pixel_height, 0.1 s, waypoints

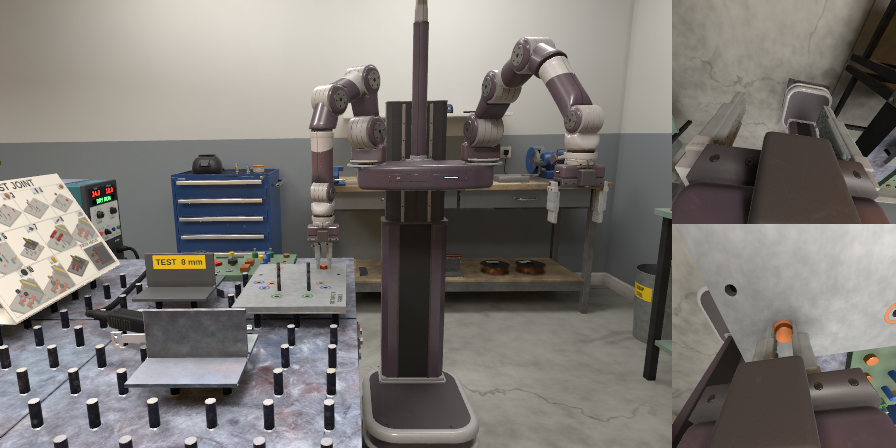R -44 397 1365, -1 100 0, -100 -1 2, 23. L 561 202 1056, 0 100 0, -100 0 3, 94. Base. Camera 481, 0 19 98, 100 2 0

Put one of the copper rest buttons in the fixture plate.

R323263084500501499513 L574216279
